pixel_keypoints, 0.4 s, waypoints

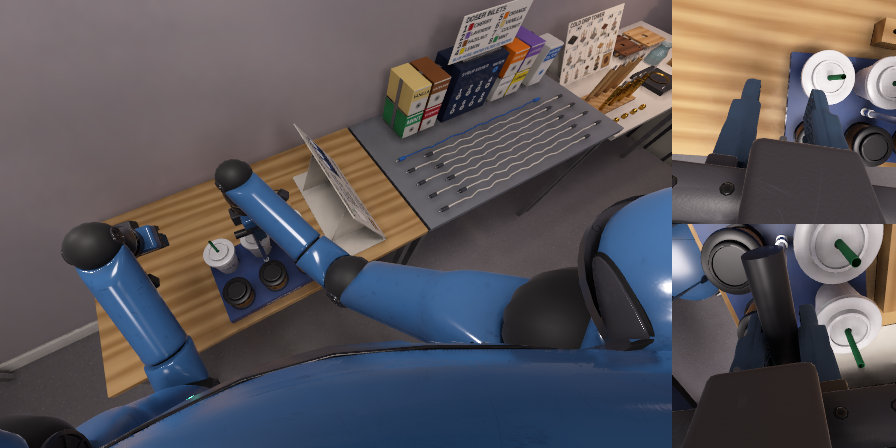R -210 18 797, 1 51 86, -41 -78 47, 24. L -424 47 676, -20 6 98, 91 -36 21, 36. Base. Head -14 60. Camera 950, 0 -50 -87

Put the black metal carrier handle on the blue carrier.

R413476516426519518423505510 L292530499 B500500500
